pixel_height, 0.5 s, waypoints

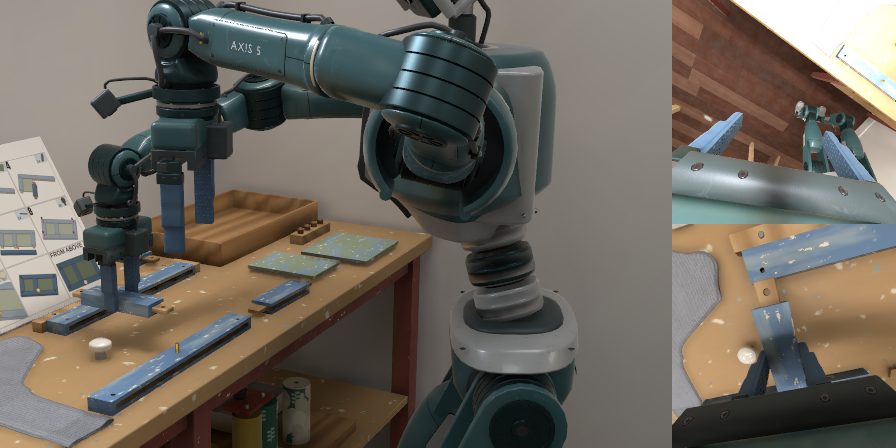R -326 511 1447, 0 100 0, 45 0 89, 39. L -153 279 1025, 0 100 0, 12 0 99, 110. Base. Camera 583, 0 26 97, 100 -1 0

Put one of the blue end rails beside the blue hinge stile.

R118301068500500501490 L190225303 B500500500
